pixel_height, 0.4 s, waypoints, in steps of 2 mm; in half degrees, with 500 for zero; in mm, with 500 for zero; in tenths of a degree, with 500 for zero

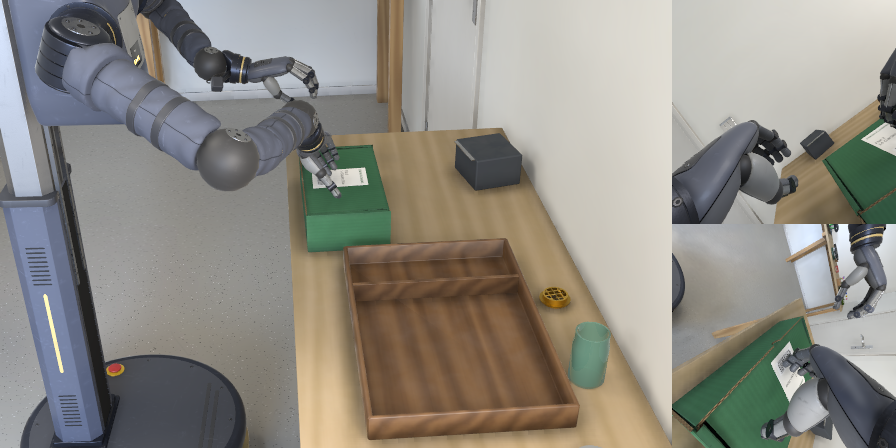R -29 880 1632, 47 88 5, -27 9 96, 85, tips 15 -3 124, 21 96 125, 4 97 125, -13 97 121, -28 98 106. L -81 800 1877, 67 74 -4, -74 67 4, 27, tips 15 -26 125, 21 -68 125, 4 -68 125, -12 -68 122, -28 -70 110. Base. Camera 1786, -1 51 86, 100 2 0

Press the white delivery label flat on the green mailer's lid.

R329171472500500500501t500500500i500500500r500500500l500499500 L304097493500500500499t500499500i500500500m499501500r500500500l500500500 B500500500
